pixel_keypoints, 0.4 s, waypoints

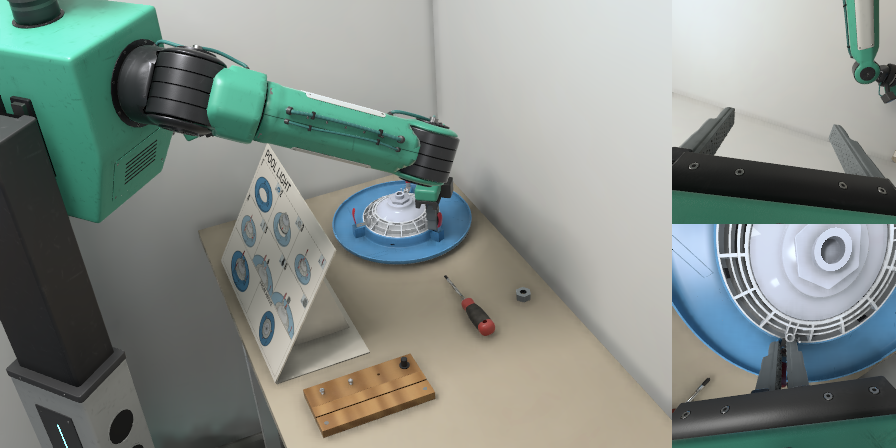R 214 -4 1966, 11 81 58, 29 -58 76, 7. L -213 -264 1787, 92 -38 -10, 37 75 55, 110. Base. Camera 1202, -10 -81 -58

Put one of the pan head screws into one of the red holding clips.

R593428501592499503598492498 L340337500407342500379261500 B500500500
